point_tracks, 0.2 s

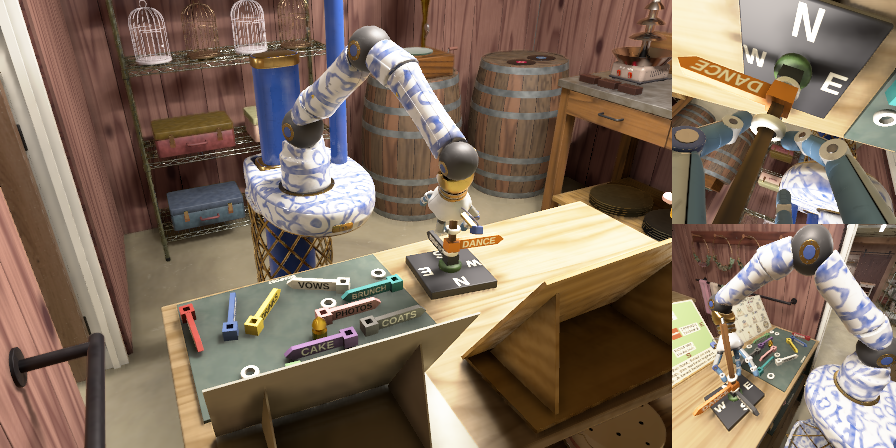R 255 7 1203, 8 51 86, -100 5 6, 72, tips 0 -43 147, 2 4 145, -73 42 146. Base. Camera 731, -4 -88 -48
0: (449.7, 197.8, 1.100)
1: (463.7, 225.1, 1.200)
2: (424.1, 227.0, 1.206)
3: (0.000, -0.043, 0.147)
4: (0.002, 0.004, 0.145)
5: (-0.073, 0.042, 0.146)
base: (0.000, 0.000, 0.000)

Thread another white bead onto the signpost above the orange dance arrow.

0: (448.5, 205.8, 1.111)
1: (459.4, 232.6, 1.211)
2: (426.7, 234.2, 1.215)
3: (0.000, -0.039, 0.146)
4: (0.001, 0.000, 0.144)
5: (-0.073, 0.042, 0.145)
